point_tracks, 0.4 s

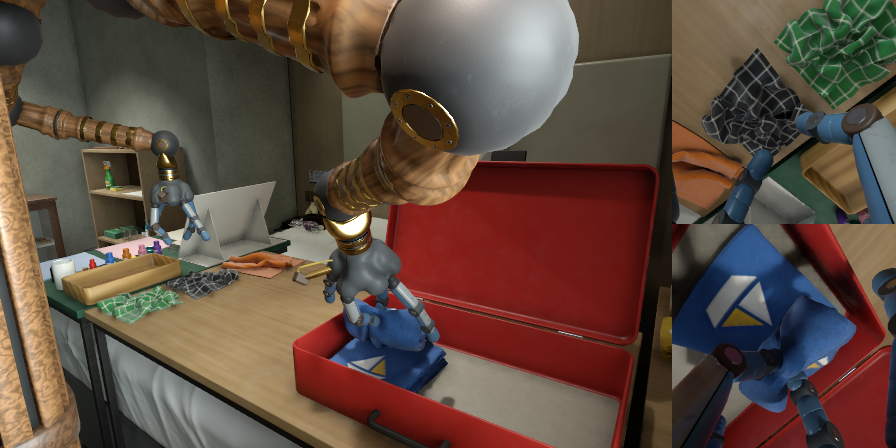R 79 173 823, 25 78 58, 56 -60 56, 1, tips 0 -12 178, 116 0 177, 1 9 181, -116 0 177. L -490 41 1325, 5 97 23, -59 21 -78, 40, tips 0 30 179, 146 0 158, 0 -30 178, -146 0 157. Base. Camera 502, -4 -97 -23
0: (362.4, 268.7, 0.754)
1: (373.1, 317.3, 0.817)
2: (378.7, 309.4, 0.829)
3: (0.000, -0.012, 0.178)
4: (0.116, 0.000, 0.177)
5: (0.001, 0.009, 0.181)
6: (-0.116, 0.000, 0.177)
10: (171.1, 197.8, 1.298)
11: (167.6, 238.4, 1.301)
12: (184.8, 233.9, 1.348)
13: (0.000, 0.030, 0.179)
14: (0.146, 0.000, 0.158)
15: (0.000, -0.030, 0.178)
16: (-0.146, 0.000, 0.157)
base: (0.000, 0.000, 0.000)

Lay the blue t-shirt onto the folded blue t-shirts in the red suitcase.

0: (362.0, 271.2, 0.749)
1: (371.5, 320.4, 0.812)
2: (377.0, 313.0, 0.824)
3: (0.000, 0.010, 0.163)
4: (0.115, 0.000, 0.177)
5: (0.000, -0.029, 0.151)
6: (-0.115, 0.000, 0.177)
10: (171.1, 197.8, 1.298)
11: (167.5, 238.4, 1.301)
12: (184.8, 233.8, 1.348)
13: (0.000, 0.031, 0.179)
15: (0.000, -0.031, 0.179)
